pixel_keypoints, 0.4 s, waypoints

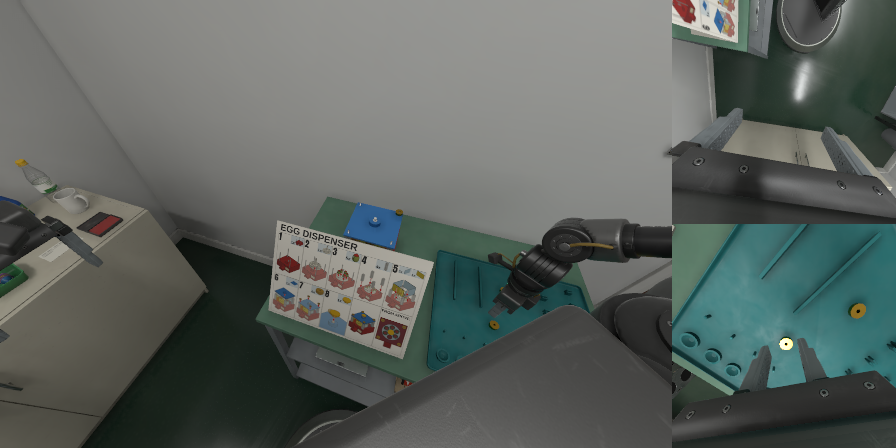R 455 235 690, 0 69 73, 78 -46 43, 38. L -403 95 343, 0 69 73, -39 67 -63, 110. Base. Camera 754, 0 -69 -73

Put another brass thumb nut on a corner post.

R687609512659648509668628512 L127516499 B500500500
